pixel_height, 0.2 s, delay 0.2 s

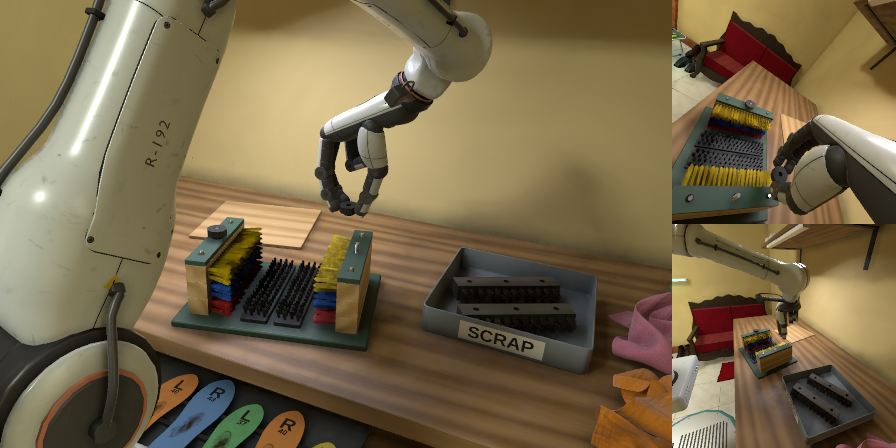R 34 296 827, -1 100 4, -81 -4 59, 21, tips 21 44 176, 34 87 178, 9 86 177, -14 60 80, -31 59 72. Base. Camera 461, 1 38 93, 100 -4 0

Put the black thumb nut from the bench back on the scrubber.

R352219153497456502485t502522493i498487496m500491496r500500500l501500500 B500500500
